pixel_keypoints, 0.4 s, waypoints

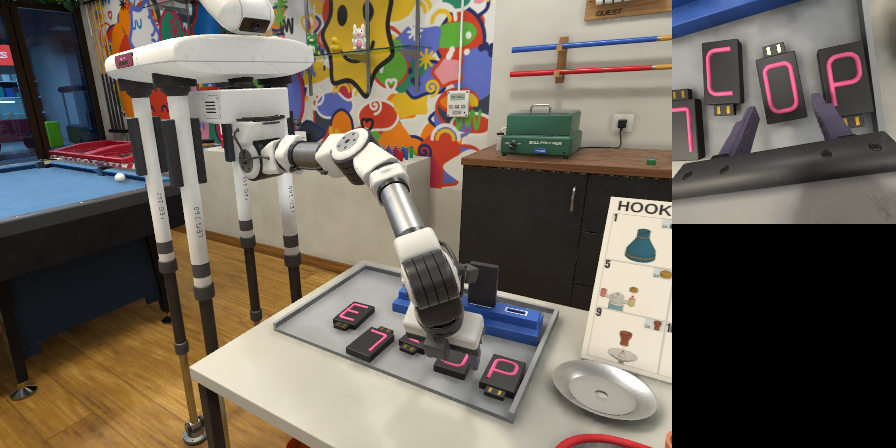R 195 221 718, 31 66 68, 85 12 -51, 66. Base. Camera 477, -4 -95 -30

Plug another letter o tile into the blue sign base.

R604653509589695507639716509 B500500500
